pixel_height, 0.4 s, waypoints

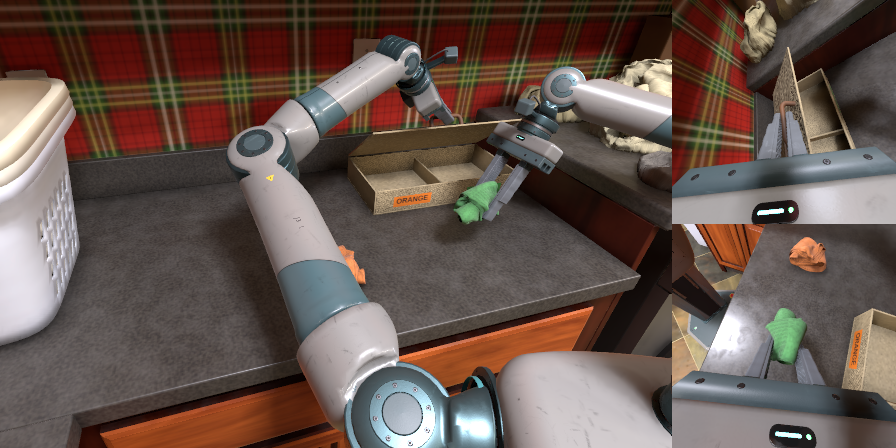R 303 423 700, -45 86 -22, -45 -1 89, 35. L 272 318 955, 59 60 54, 24 51 -83, 9. Base. Camera 524, 1 55 83, 100 -2 0

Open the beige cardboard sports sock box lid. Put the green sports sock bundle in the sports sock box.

R483192108502552507499 L437094241516499505491 B500501500
